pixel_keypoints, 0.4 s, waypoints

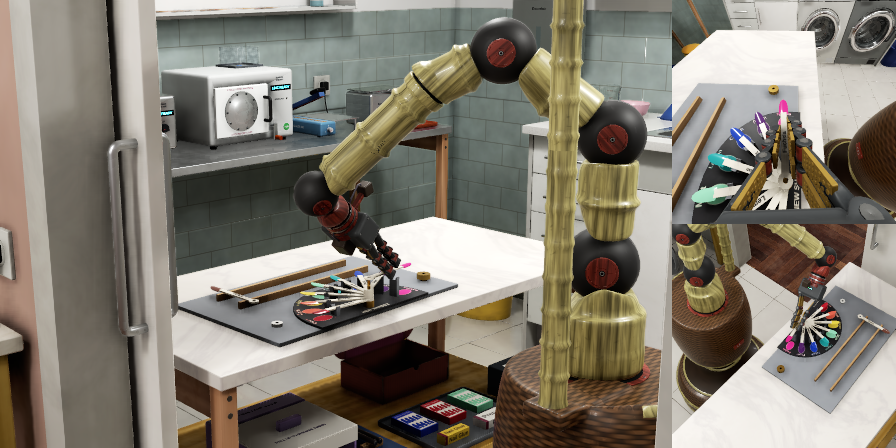R 101 81 2026, 49 49 72, 77 14 -63, 10. Camera 648, -1 -97 -24

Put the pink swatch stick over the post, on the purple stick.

R521529502544570501554573503
